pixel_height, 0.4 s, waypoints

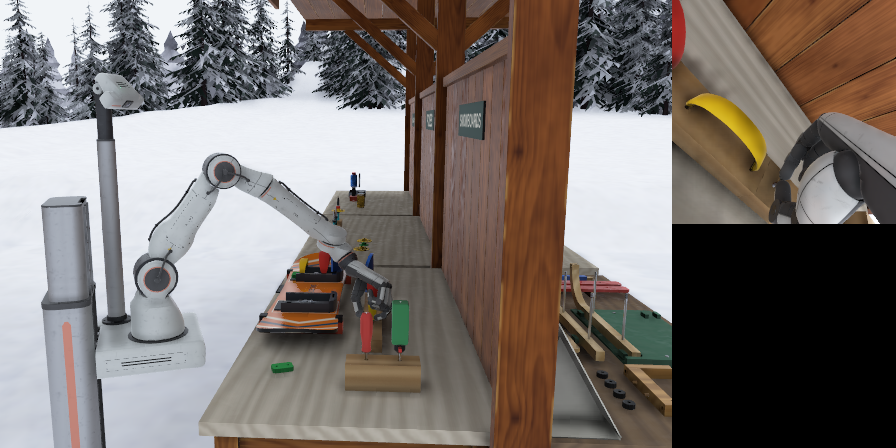R 117 624 1828, -2 95 -31, 100 0 -6, 0, tips 25 53 155, 26 78 157, 9 62 97, -14 58 87, -31 56 78. Base. Camera 677, 0 17 99, 100 0 0

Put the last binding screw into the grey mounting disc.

R372315071t501503499i501497498m500500500r500500499l501500500 B500500500
